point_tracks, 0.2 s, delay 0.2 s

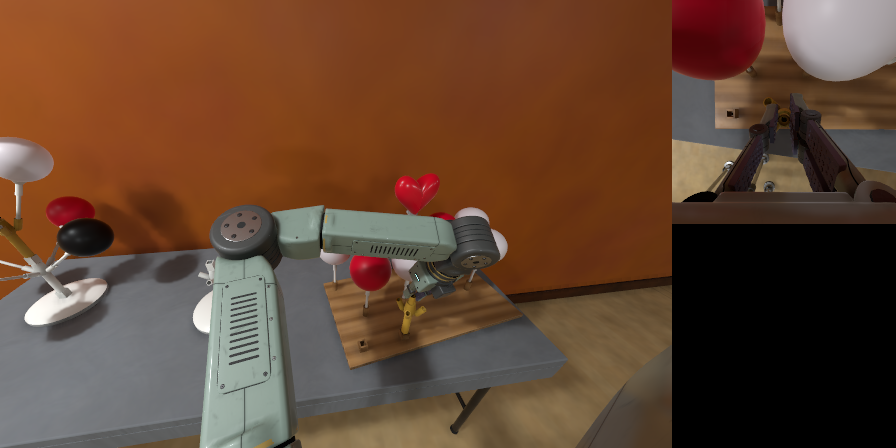R 195 172 569, -11 57 81, 96 -15 23, 13. Base. Camera 644, 0 -85 -52
0: (433.8, 272.1, 0.472)
1: (406.0, 292.2, 0.566)
2: (417.5, 289.3, 0.573)
base: (0.000, 0.000, 0.000)

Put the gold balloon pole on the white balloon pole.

0: (437.7, 253.4, 0.444)
1: (410.4, 277.2, 0.540)
2: (417.7, 275.6, 0.544)
